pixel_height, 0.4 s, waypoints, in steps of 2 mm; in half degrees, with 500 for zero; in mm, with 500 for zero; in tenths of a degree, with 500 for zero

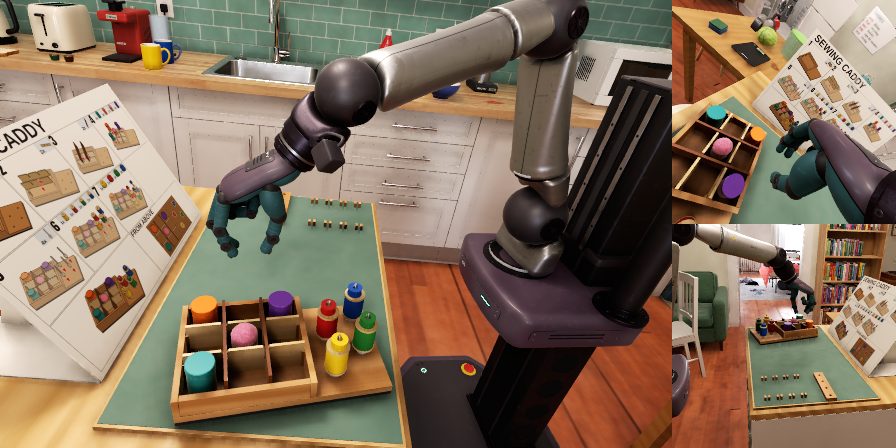R -88 315 444, 0 100 1, -99 0 -11, 28, tips 15 25 124, 24 68 126, 6 68 125, -10 40 66, -21 39 59. Base. Camera 1310, 5 52 85, 100 -10 0

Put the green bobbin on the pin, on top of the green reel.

done
